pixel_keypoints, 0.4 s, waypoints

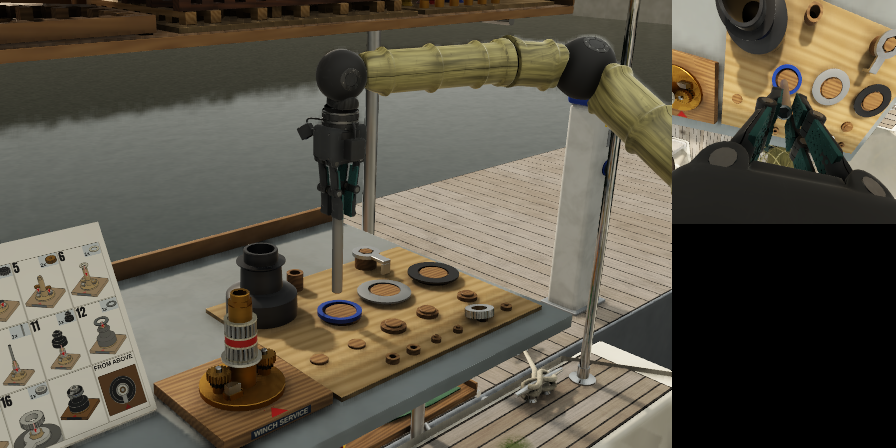R 4 -33 1401, -2 94 35, 76 -21 61, 16. Camera 684, 1 -94 -34

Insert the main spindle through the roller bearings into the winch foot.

R489346412481456415495451413
